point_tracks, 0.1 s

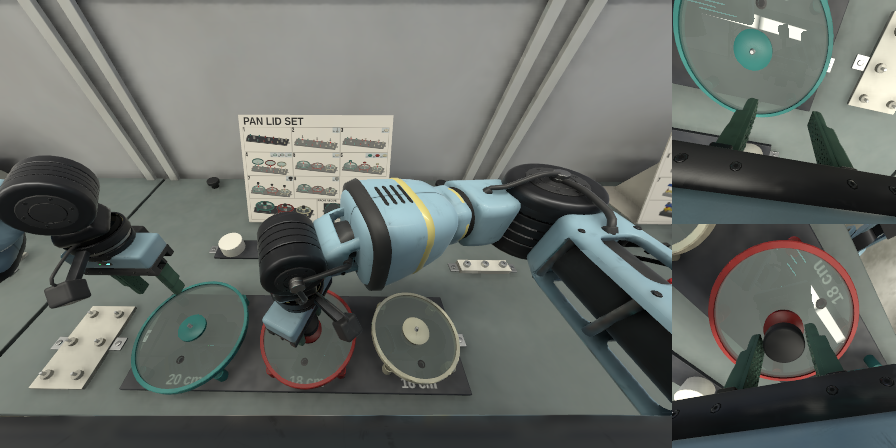R -51 177 399, 0 70 72, -44 65 -63, 46. L -320 112 404, 0 70 72, -100 -1 1, 57. Base. Head 0 46. Camera 495, 0 -70 -72
0: (298.8, 290.1, 0.313)
1: (315.5, 306.3, 0.420)
2: (296.4, 340.6, 0.378)
10: (109.6, 243.1, 0.318)
11: (136.4, 284.9, 0.405)
12: (178.6, 285.5, 0.404)
base: (0.000, 0.000, 0.000)
head: (-0.001, 0.802)

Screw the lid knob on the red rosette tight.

0: (298.7, 289.9, 0.313)
1: (308.5, 305.2, 0.421)
2: (304.2, 341.5, 0.377)
10: (109.8, 243.1, 0.319)
11: (136.6, 284.9, 0.405)
12: (178.8, 285.5, 0.404)
